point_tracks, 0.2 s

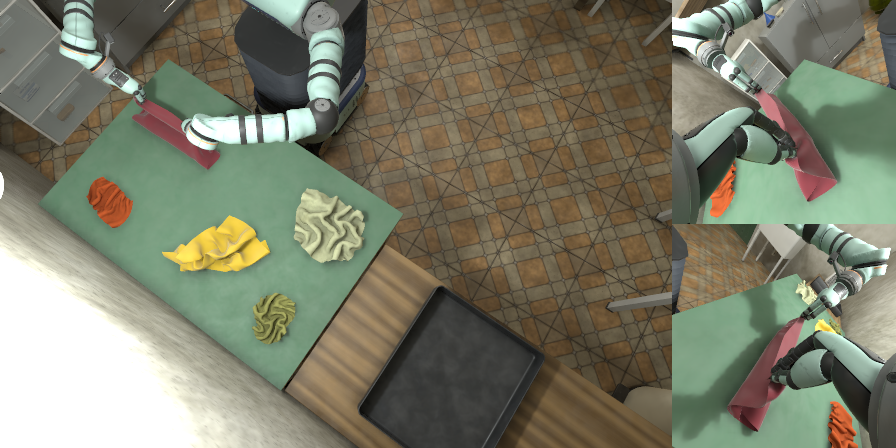R -564 -366 1279, 2 24 97, 82 56 -15, 0, tips 12 36 105, 18 43 105, 3 40 105. L -384 -245 1255, 2 23 97, 82 55 -15, 0, tips 13 -37 104, 18 -47 105, 3 -40 106. Base. Camera 1245, -1 -25 -97
0: (119.7, 73.0, 1.163)
1: (137.6, 94.9, 1.281)
2: (142.7, 98.4, 1.278)
3: (0.012, 0.036, 0.105)
4: (0.018, 0.043, 0.105)
5: (0.003, 0.040, 0.105)
10: (185.1, 117.0, 1.139)
11: (202.4, 138.6, 1.254)
12: (196.9, 134.9, 1.257)
13: (0.013, -0.037, 0.104)
14: (0.018, -0.047, 0.105)
15: (0.003, -0.040, 0.106)
base: (0.000, 0.000, 0.000)

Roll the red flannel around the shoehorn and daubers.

0: (115.7, 79.6, 1.164)
1: (134.4, 100.0, 1.282)
2: (139.6, 103.7, 1.279)
3: (0.017, 0.070, 0.084)
4: (0.015, 0.020, 0.093)
5: (0.005, 0.027, 0.098)
10: (181.4, 123.0, 1.140)
11: (199.5, 143.6, 1.256)
12: (194.0, 140.0, 1.258)
13: (0.018, -0.070, 0.084)
14: (0.016, -0.027, 0.095)
15: (0.005, -0.027, 0.097)
